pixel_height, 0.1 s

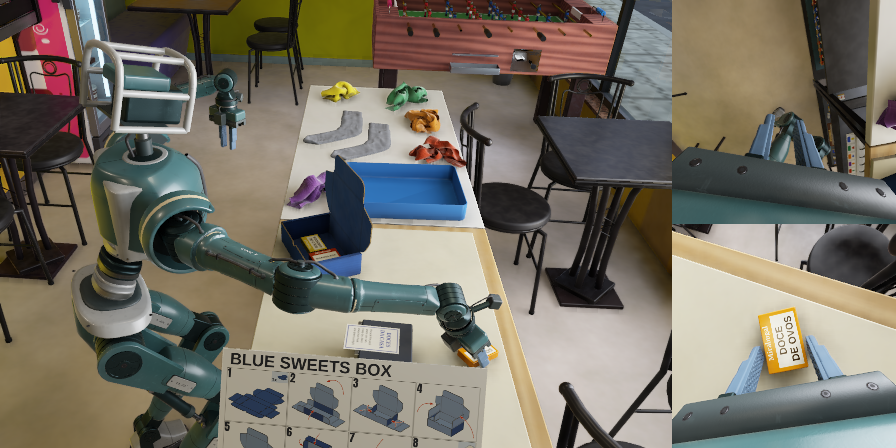R 328 933 954, 41 88 25, 51 0 -86, 57. L -324 827 1761, -3 100 -5, 85 0 -52, 26. Base. Camera 964, 2 54 84, 100 -3 0

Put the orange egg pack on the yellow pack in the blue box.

R472351032500500500497 B500500500
